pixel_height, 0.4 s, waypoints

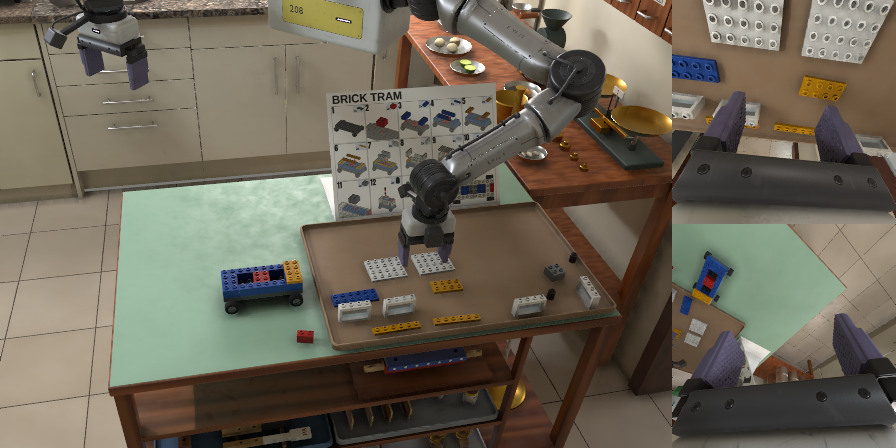R -375 521 1100, 0 100 0, -88 0 47, 94. L 208 860 1022, 0 100 -1, 98 0 19, 73. Base. Camera 958, 2 61 79, 100 -4 0

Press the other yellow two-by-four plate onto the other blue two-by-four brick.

R115072437 L450261079500501500500 B500500500
